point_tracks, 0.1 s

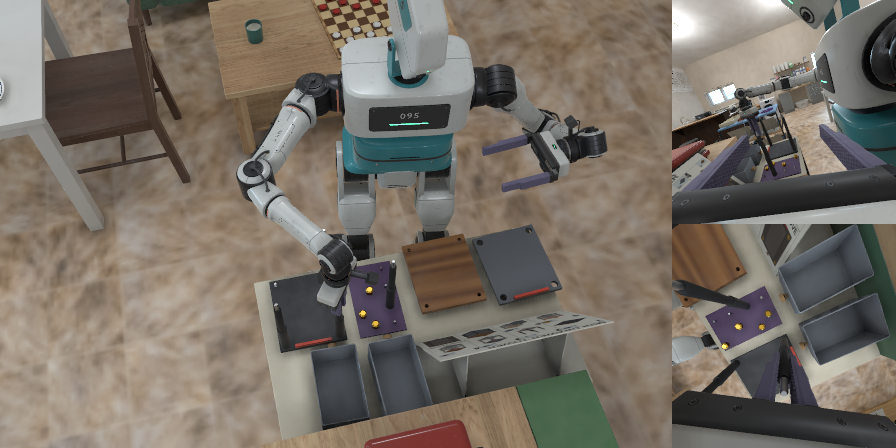R 7 205 1779, 3 52 86, -39 79 -47, 17. L 408 -141 1810, -97 25 -4, -21 -72 67, 128. Base. Camera 1819, -3 -52 -85
0: (336.4, 283.9, 1.676)
1: (340.5, 299.0, 1.788)
2: (334.7, 311.6, 1.770)
10: (540.8, 155.7, 1.815)
11: (485.4, 148.5, 1.859)
12: (506.5, 187.2, 1.761)
base: (0.000, 0.000, 0.000)

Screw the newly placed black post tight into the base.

0: (336.0, 283.6, 1.677)
1: (340.5, 302.5, 1.782)
2: (334.2, 307.2, 1.776)
10: (540.6, 155.4, 1.815)
11: (485.2, 148.4, 1.859)
12: (506.4, 187.1, 1.761)
